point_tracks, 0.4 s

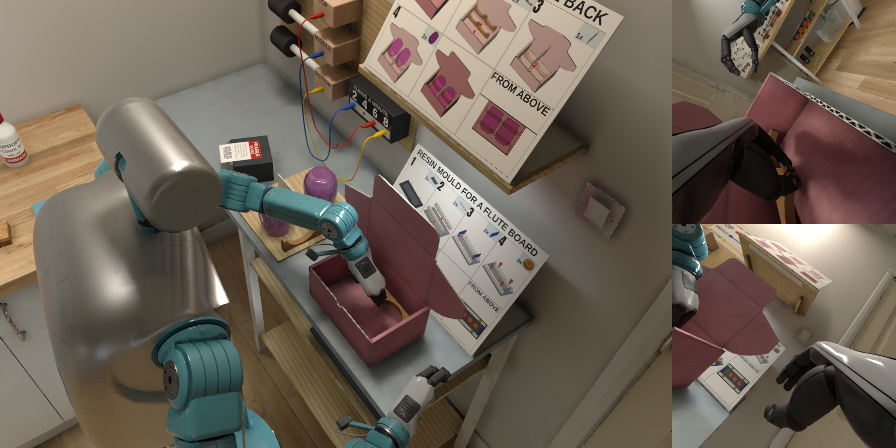R 187 314 1158, 52 2 86, 46 -85 -26, 32, tips 15 23 124, 21 70 125, 4 70 125. L 89 173 1392, 19 54 82, -56 -63 54, 6, tips 15 -31 124, 16 -59 126, 6 -44 64. Base. Camera 1204, 2 -67 -74
0: (405.6, 399.0, 1.055)
1: (424.5, 395.2, 1.164)
2: (438.0, 374.3, 1.151)
3: (0.015, 0.023, 0.124)
4: (0.021, 0.070, 0.125)
5: (0.004, 0.070, 0.125)
10: (365.2, 273.0, 1.293)
11: (369.6, 293.1, 1.399)
12: (376.3, 300.9, 1.385)
13: (0.015, -0.031, 0.124)
14: (0.016, -0.059, 0.126)
15: (0.006, -0.044, 0.064)
base: (0.000, 0.000, 0.000)

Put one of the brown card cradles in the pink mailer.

0: (405.6, 398.9, 1.055)
1: (424.5, 395.2, 1.164)
2: (438.1, 374.3, 1.151)
4: (0.021, 0.070, 0.126)
10: (359.3, 259.4, 1.244)
11: (365.3, 282.3, 1.348)
12: (370.5, 288.4, 1.337)
13: (0.016, -0.041, 0.122)
14: (0.017, -0.050, 0.123)
15: (0.006, -0.044, 0.063)
